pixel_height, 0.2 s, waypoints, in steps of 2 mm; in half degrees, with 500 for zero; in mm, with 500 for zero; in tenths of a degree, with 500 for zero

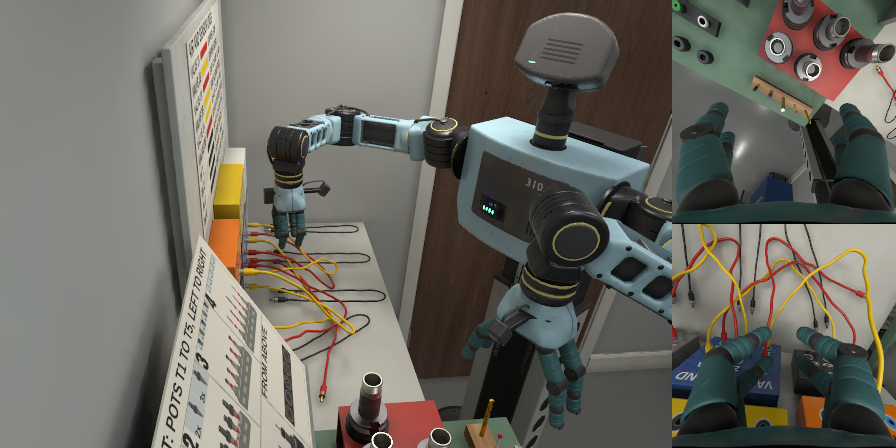R -77 588 963, 0 100 0, 29 0 -96, 25, tips 19 -21 131, 19 21 131, -19 21 131, -19 -21 131. L 257 471 459, 0 100 0, -60 0 80, 112, tips 19 66 131, 19 -66 131, -19 -66 131, -19 66 131. Base. Camera 1646, 3 49 87, 100 -5 0

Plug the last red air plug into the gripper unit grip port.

R305234548501470498501t500500500i500501500m500499500r500500500 L517375588
